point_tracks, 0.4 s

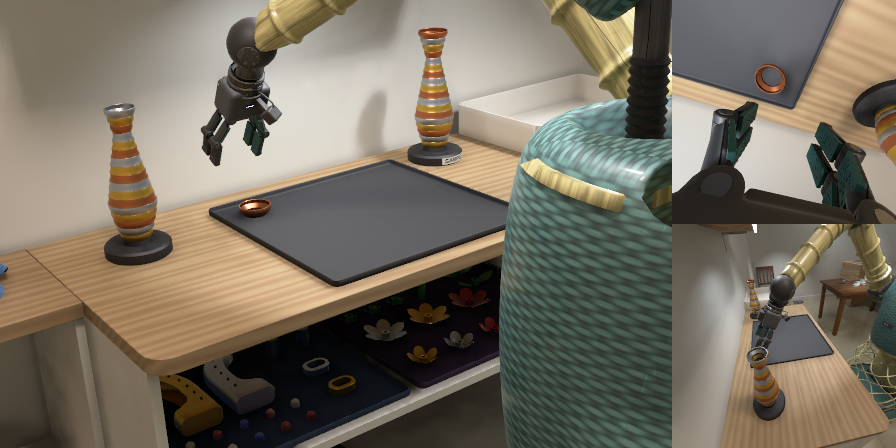R -190 -142 1786, -22 70 68, -82 25 -52, 74. Camera 669, -5 -93 -37
0: (241.4, 94.4, 1.704)
1: (253.6, 140.6, 1.811)
2: (208.9, 151.3, 1.762)

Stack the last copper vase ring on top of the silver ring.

0: (262.0, 130.1, 1.758)
1: (273.3, 172.9, 1.864)
2: (230.0, 184.0, 1.816)
